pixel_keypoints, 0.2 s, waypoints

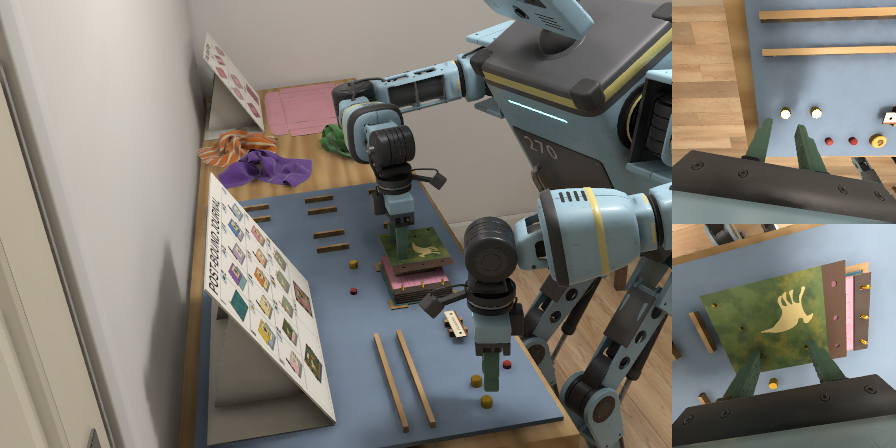R 124 41 1461, 9 89 44, 15 42 -89, 63. L 226 220 1079, 9 90 44, 12 -44 89, 32. Base. Camera 763, -9 -89 -44

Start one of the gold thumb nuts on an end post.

R557448498556519495566543500 L651621502 B500500500
